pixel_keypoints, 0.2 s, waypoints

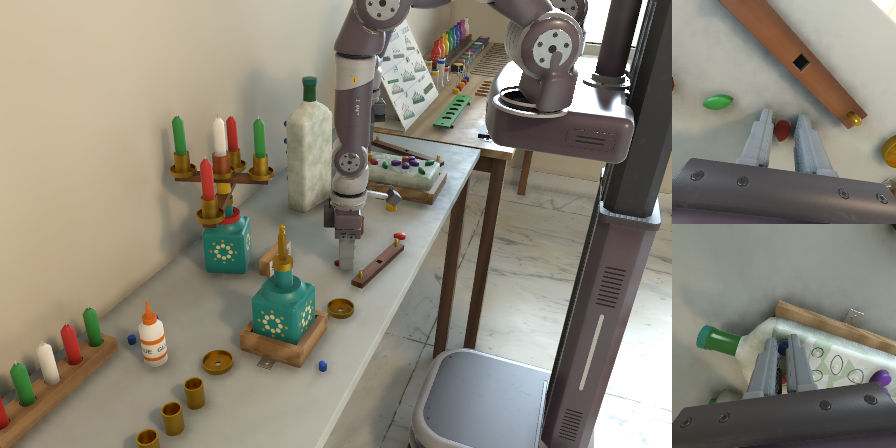R 72 -202 1561, -2 87 49, 99 -4 12, 12. L 21 69 1197, -2 87 49, -1 49 -87, 27. Base. Camera 659, 2 -87 -49

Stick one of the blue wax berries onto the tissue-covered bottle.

R529317500522384501532384500 L511472501509560503509543498 B500499500
